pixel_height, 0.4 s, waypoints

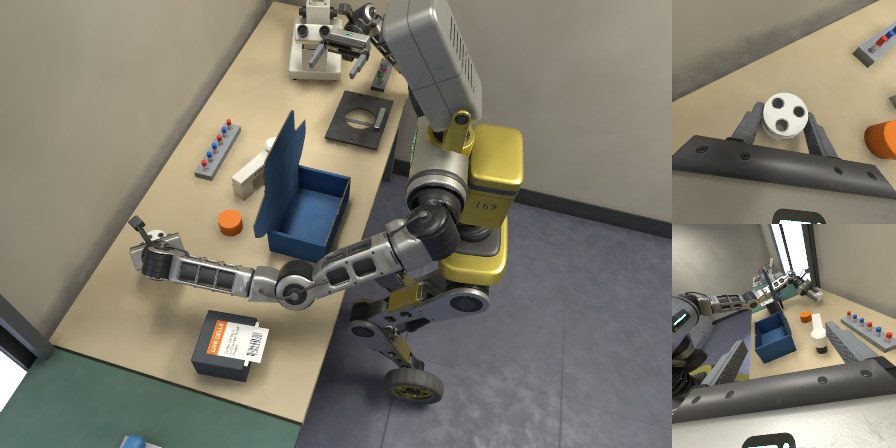R 16 870 1144, -44 16 -88, -88 9 46, 110. L -406 1067 713, -32 66 68, 91 1 42, 55. Base. Camera 1112, 2 81 59, 100 -3 0

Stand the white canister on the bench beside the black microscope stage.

R290067259539533479500 L168201157501499499494 B500500500
